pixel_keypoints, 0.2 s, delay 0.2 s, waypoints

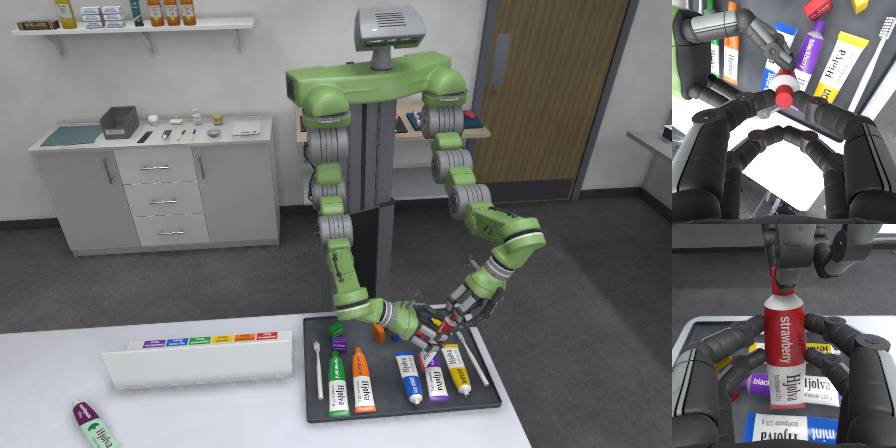R 259 263 1159, 88 32 34, 12 55 -83, 29, tips 18 -22 146, 18 24 146, -18 27 146, -18 -24 146. L 297 226 1118, -41 79 46, 86 16 49, 11, tips 18 13 146, 18 -14 146, -18 -6 143, -18 5 143. Base. Camera 1005, -1 -84 -55

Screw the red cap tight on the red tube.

R563638500601649495605664506t500510497i500484495m500484495r500517494 L644581500620640490613632509t500483492i500524488m500516492r500483491 B500500500
